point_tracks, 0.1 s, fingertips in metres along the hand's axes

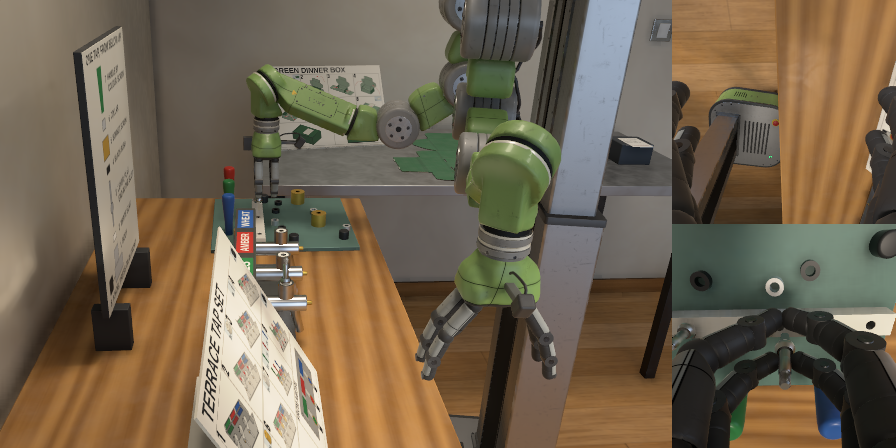R -167 -78 1567, -5 92 39, 15 39 -91, 0, tips 18 -7 146, 18 6 146, -18 11 146, -18 -11 146. L 183 167 803, -4 92 39, -100 -1 -8, 126, tips 18 74 147, 18 -74 147, -18 -74 147, -18 74 147. Base. Camera 648, 4 -92 -39
0: (265.4, 141.8, 1.521)
1: (264.8, 189.0, 1.576)
2: (265.2, 191.9, 1.558)
3 thumb: (0.018, -0.007, 0.146)
4 index: (0.018, 0.006, 0.146)
5 middle: (-0.018, 0.011, 0.146)
6 ring: (-0.018, -0.011, 0.146)
10: (498.0, 272.4, 0.756)
11: (425.5, 360.0, 0.797)
12: (542.1, 359.3, 0.809)
13 thumb: (0.018, 0.074, 0.147)
14 index: (0.018, -0.074, 0.147)
15 middle: (-0.018, -0.074, 0.147)
16 ring: (-0.018, 0.074, 0.147)
base: (0.000, 0.000, 0.000)

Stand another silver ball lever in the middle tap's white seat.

0: (267.4, 137.7, 1.483)
1: (266.8, 186.1, 1.538)
2: (267.2, 189.1, 1.520)
3 thumb: (0.018, -0.005, 0.145)
4 index: (0.018, 0.002, 0.145)
5 middle: (-0.018, 0.007, 0.144)
6 ring: (-0.018, -0.006, 0.144)
10: (498.2, 272.5, 0.756)
11: (425.6, 360.1, 0.797)
12: (542.2, 359.4, 0.809)
